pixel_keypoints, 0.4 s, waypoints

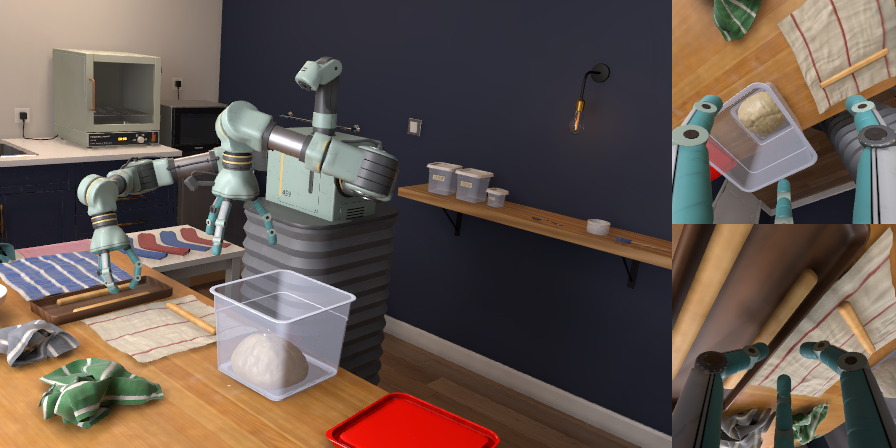R -532 153 1677, 23 97 1, 80 -18 -57, 42, tips 0 -29 146, 25 15 147, -25 15 147. L -213 30 1413, -9 96 25, -71 -24 67, 142, tips 0 82 147, 71 -41 147, -71 -41 147. Base. Camera 1579, 9 -96 -25

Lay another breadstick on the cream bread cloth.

R267522505273595502283591502t500499500i499500500m501500500 L400437499375507499422536499 B500499500
